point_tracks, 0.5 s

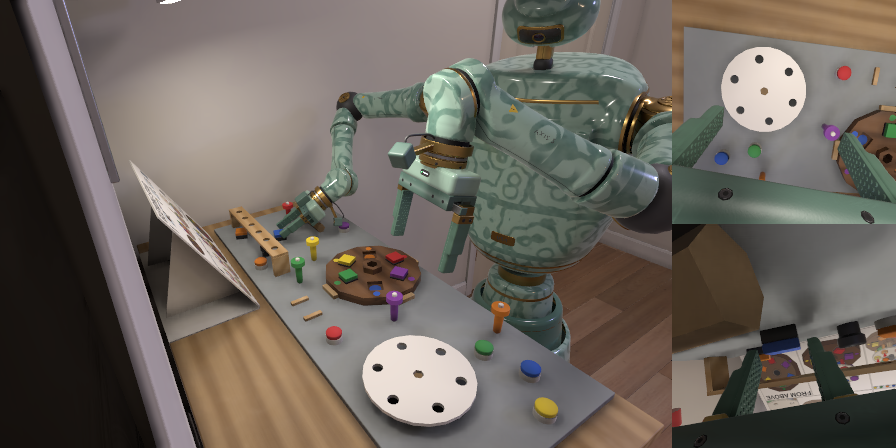R -148 13 1132, -79 62 5, 28 42 -86, 45. L 124 30 589, -16 92 36, -42 -39 82, 110. Base. Camera 550, -5 -89 -45
0: (315.8, 201.3, 1.126)
1: (280.3, 222.8, 1.160)
2: (284.1, 232.9, 1.104)
10: (440.6, 163.0, 0.546)
11: (395.8, 225.7, 0.642)
12: (448.9, 264.5, 0.535)
base: (0.000, 0.000, 0.000)

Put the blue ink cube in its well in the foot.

0: (316.9, 194.1, 1.117)
1: (281.3, 216.0, 1.153)
2: (284.6, 225.7, 1.095)
10: (440.6, 163.1, 0.546)
11: (395.8, 225.8, 0.642)
12: (448.9, 264.6, 0.535)
